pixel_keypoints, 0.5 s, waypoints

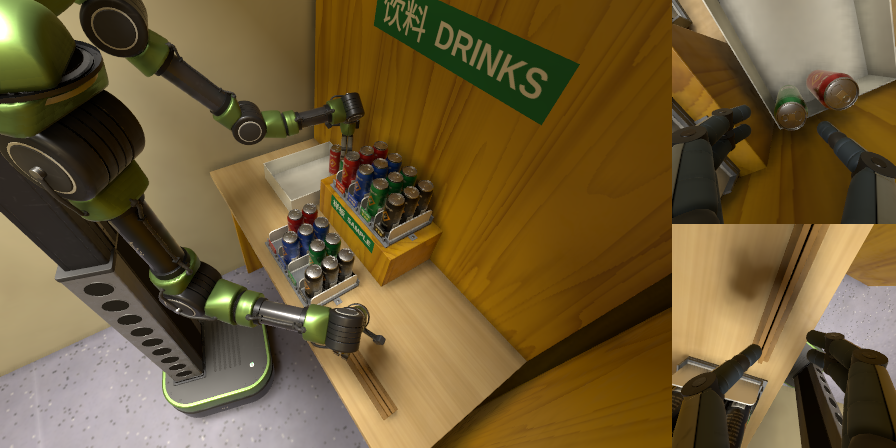R 36 316 887, -7 64 76, -48 65 -59, 49, tips 0 -33 145, 12 32 146, -12 33 146. L 36 -297 1297, -7 64 76, -1 -77 64, 73, tips 0 46 145, 12 -44 146, -12 -44 146. Base. Camera 1010, 6 -64 -77

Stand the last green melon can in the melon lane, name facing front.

R517644500519654502505690497t500500500i500500500m500500500 L514356527511382527511406523t500500500i500500500m500499500 B500500500
